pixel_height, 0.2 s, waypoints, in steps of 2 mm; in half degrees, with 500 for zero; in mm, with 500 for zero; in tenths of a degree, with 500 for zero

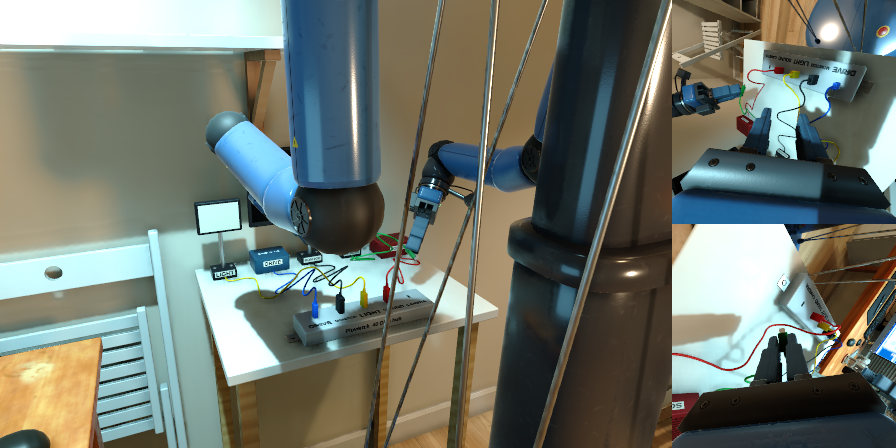R 167 367 915, -36 78 -51, -13 -59 -80, 13. L -42 278 781, 57 79 23, -73 61 -30, 36. Base. Camera 1225, 0 33 95, 100 0 0

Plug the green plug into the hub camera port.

R427263424532477558487 L312228473500500500500 B500500500
